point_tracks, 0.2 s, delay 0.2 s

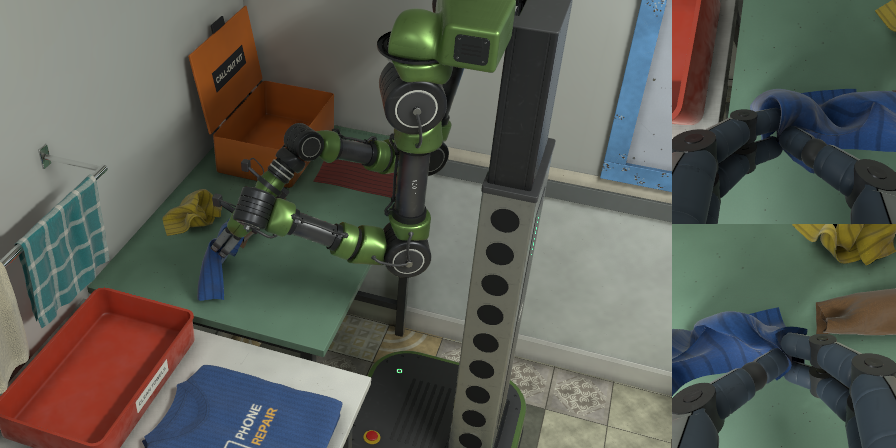R -215 -26 2085, -52 55 65, 34 -56 75, 0, tips 0 -5 142, 12 7 144, -12 6 144. L -261 51 1984, -52 55 65, 35 -56 75, 0, tips 0 5 141, 12 -8 145, -12 -8 144. Base. Camera 1401, 1 -80 -60
0: (269.6, 183.3, 2.007)
1: (244.5, 214.6, 2.078)
2: (247.9, 210.0, 2.093)
3: (0.000, -0.005, 0.142)
4: (0.012, 0.007, 0.144)
5: (-0.012, 0.006, 0.144)
10: (245.2, 215.9, 1.906)
11: (223.7, 242.5, 1.992)
12: (219.8, 247.5, 1.977)
13: (0.000, 0.005, 0.141)
14: (0.012, -0.008, 0.145)
15: (-0.012, -0.008, 0.144)
base: (0.000, 0.000, 0.000)

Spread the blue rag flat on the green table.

0: (268.7, 167.3, 1.980)
1: (243.3, 199.5, 2.051)
2: (246.8, 195.0, 2.066)
3: (0.000, 0.011, 0.133)
4: (0.012, -0.006, 0.138)
5: (-0.012, -0.008, 0.138)
10: (243.9, 199.4, 1.879)
11: (222.1, 227.0, 1.964)
12: (218.2, 232.0, 1.949)
13: (0.000, -0.010, 0.132)
14: (0.012, 0.006, 0.138)
15: (-0.012, 0.007, 0.137)
